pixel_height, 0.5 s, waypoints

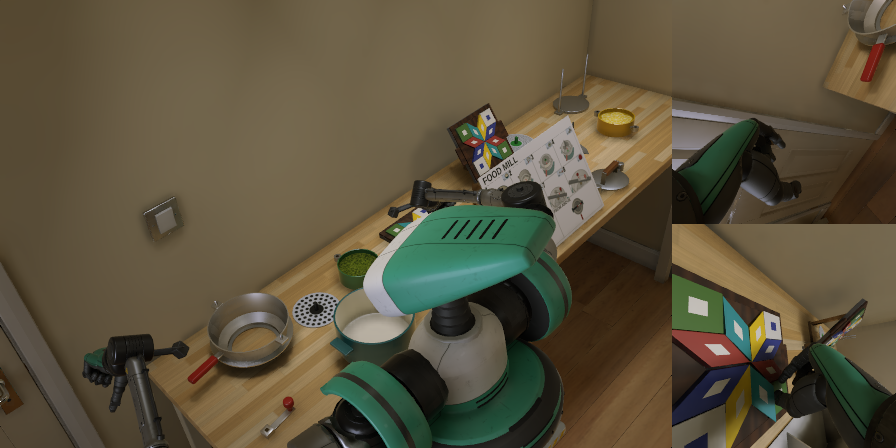R 188 1206 1552, 45 89 -2, 5 0 100, 3, tips 14 34 124, 16 60 126, 6 43 74, -10 40 66, -21 39 59. L -574 998 833, -40 89 -21, 47 0 -88, 36, tips 15 -12 124, 15 -81 126, 6 -44 74, -10 -40 66, -21 -39 60. Base. Camera 1245, -7 60 80, 99 12 0

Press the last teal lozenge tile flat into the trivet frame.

R446213065500500500504t502496500i500503500m500500500r500500500l501500500 L109392247500500500501t500501500i500500500m500500500r500500500l501500499 B500500500
